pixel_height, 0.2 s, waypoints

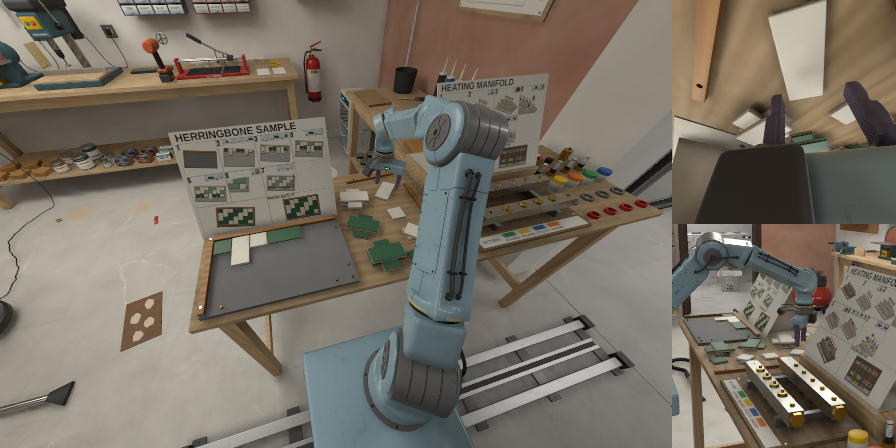R 154 481 655, 0 100 0, 90 -1 -44, 59. Base. Head -15 47. Camera 534, 0 73 68, 100 0 0

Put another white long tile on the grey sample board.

R377181044501500500500 B500500500
